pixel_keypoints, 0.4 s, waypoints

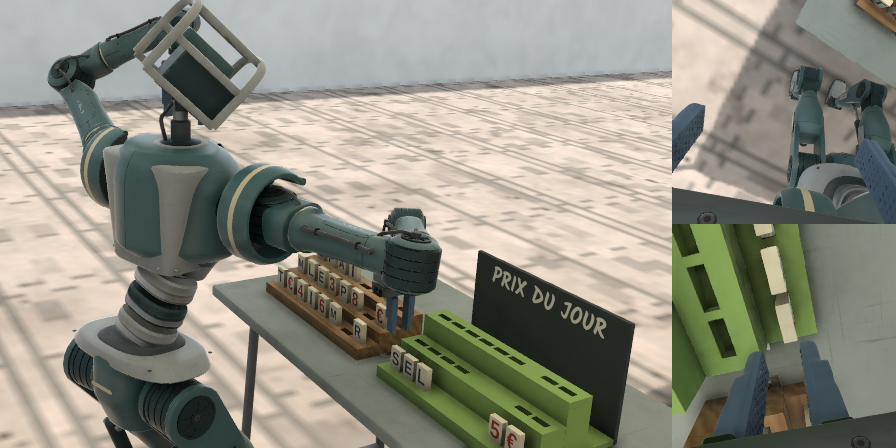R 124 198 1792, -5 95 31, -86 12 -50, 25. L -345 -248 2074, -4 95 31, 75 24 -62, 110. Base. Camera 846, 4 -95 -31

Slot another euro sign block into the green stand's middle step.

R558518537562598536544603537 L349258500 B500500500
